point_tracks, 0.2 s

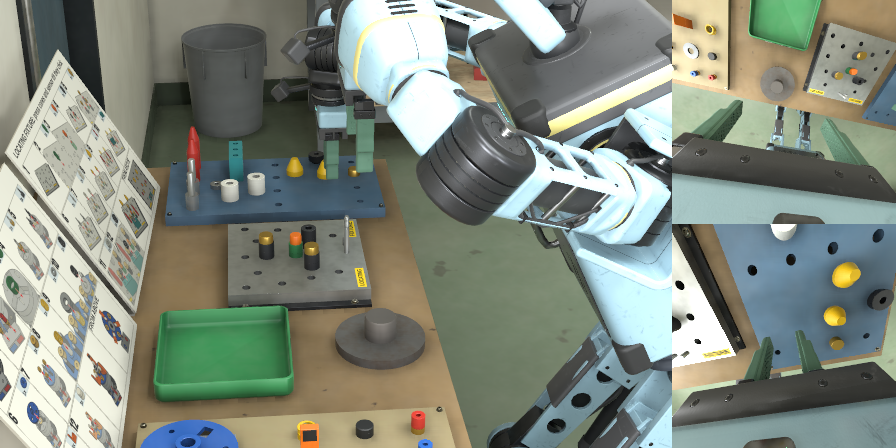R -8 -97 1908, 0 89 46, -9 -46 89, 32. L 30 -104 1436, 0 89 47, -9 -46 88, 110. Base. Camera 855, 0 -89 -46
0: (329.7, 99.6, 1.853)
1: (331.4, 172.2, 1.885)
2: (328.8, 159.5, 1.931)
10: (358.9, 52.4, 1.380)
11: (353.2, 122.4, 1.493)
12: (363.8, 163.0, 1.378)
base: (0.000, 0.000, 0.000)

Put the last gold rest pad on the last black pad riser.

0: (342.6, 93.2, 1.895)
1: (343.7, 164.2, 1.928)
2: (340.9, 151.8, 1.974)
10: (359.0, 52.2, 1.380)
11: (353.3, 122.3, 1.493)
12: (364.0, 162.8, 1.378)
